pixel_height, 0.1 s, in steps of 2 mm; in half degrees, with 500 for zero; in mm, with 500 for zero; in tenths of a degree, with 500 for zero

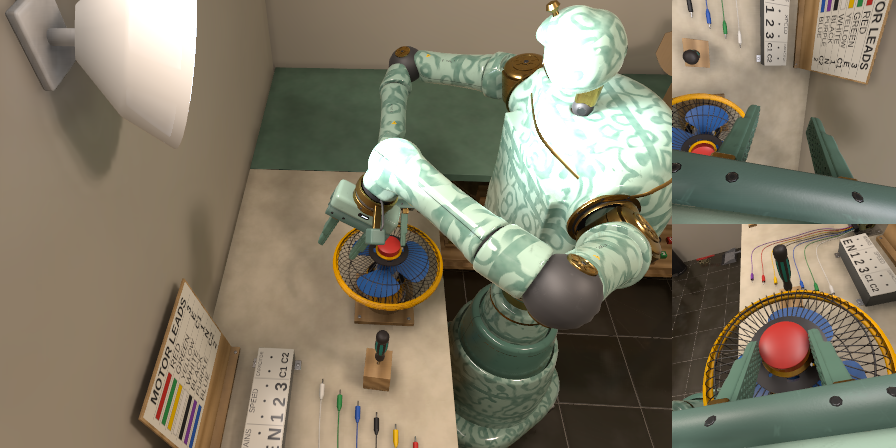R 105 929 768, -5 58 -81, -100 -1 5, 50. L -7 719 587, -42 91 1, -88 -41 23, 50. Base. Camera 1964, -1 75 66, 100 2 0

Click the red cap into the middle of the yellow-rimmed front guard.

R388242512503500499490 L338244622500500500500 B500500500
